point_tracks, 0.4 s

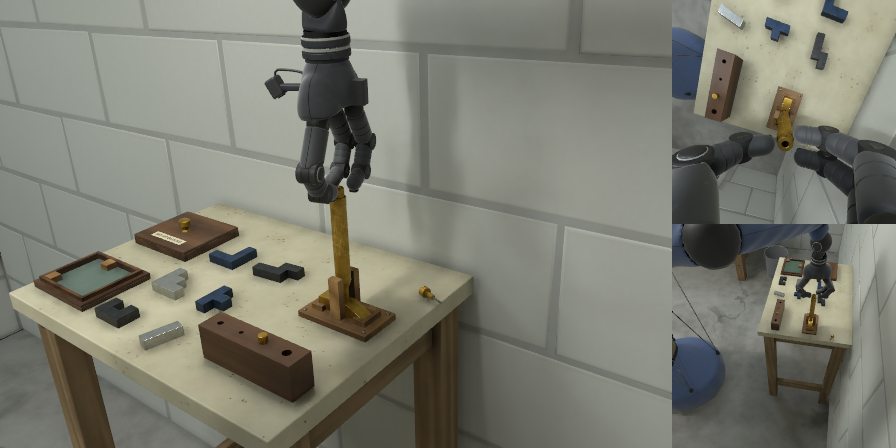R 1 -40 884, 7 91 41, 42 -40 81, 21, tips 0 -22 158, 15 20 159, -15 23 160. Camera 509, -7 -91 -40
0: (329.4, 103.3, 0.835)
1: (329.1, 198.1, 0.867)
2: (342.3, 187.0, 0.900)
3: (0.000, -0.022, 0.158)
4: (0.015, 0.020, 0.159)
5: (-0.015, 0.023, 0.160)

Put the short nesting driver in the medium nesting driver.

0: (329.4, 103.0, 0.835)
1: (329.0, 197.9, 0.866)
2: (342.3, 186.6, 0.900)
3: (0.000, -0.023, 0.158)
4: (0.015, 0.021, 0.160)
5: (-0.015, 0.021, 0.160)
